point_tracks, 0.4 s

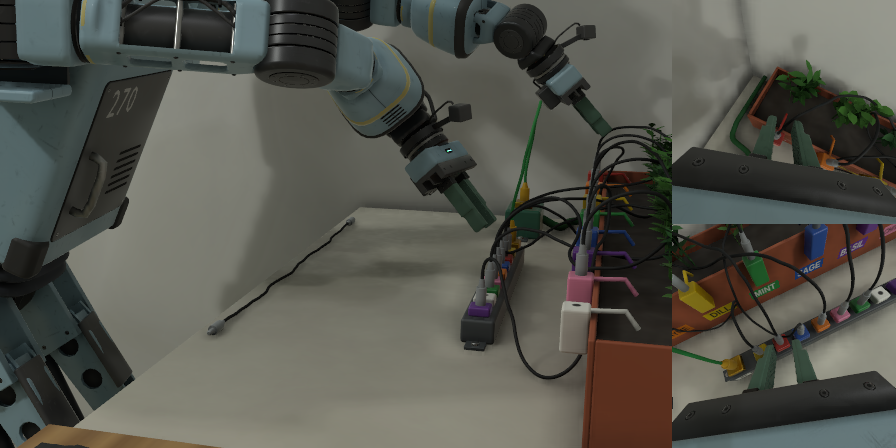R 207 -6 1356, 58 80 -18, -52 18 -83, 24. L 439 -162 1582, 67 73 15, -3 22 -97, 22. Base. Camera 386, 0 -98 -22
0: (430.6, 152.8, 1.378)
1: (486.7, 216.1, 1.374)
2: (474.7, 221.6, 1.338)
10: (553.5, 71.1, 1.565)
11: (602.4, 127.1, 1.562)
12: (596.3, 124.0, 1.603)
base: (0.000, 0.000, 0.000)

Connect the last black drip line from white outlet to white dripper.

0: (404.2, 123.1, 1.335)
1: (448.2, 195.3, 1.360)
2: (442.4, 201.0, 1.319)
10: (548.4, 8.8, 1.528)
11: (595.8, 68.3, 1.522)
12: (590.8, 66.7, 1.563)
